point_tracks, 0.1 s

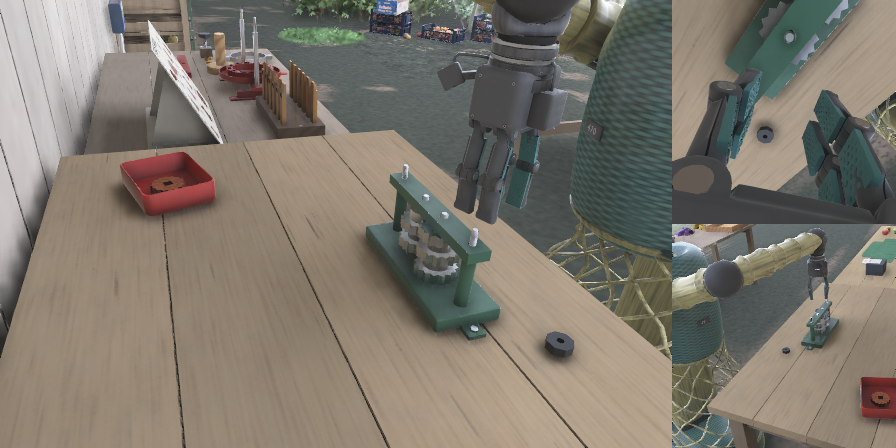R 181 -34 596, -4 86 51, 74 -31 59, 49. Base. Camera 418, 4 -86 -50
0: (514.0, 90.5, 0.535)
1: (474.1, 201.9, 0.576)
2: (507.8, 185.3, 0.616)
base: (0.000, 0.000, 0.000)

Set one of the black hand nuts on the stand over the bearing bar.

0: (564.8, 104.4, 0.500)
1: (526.1, 224.9, 0.536)
2: (543.8, 200.5, 0.586)
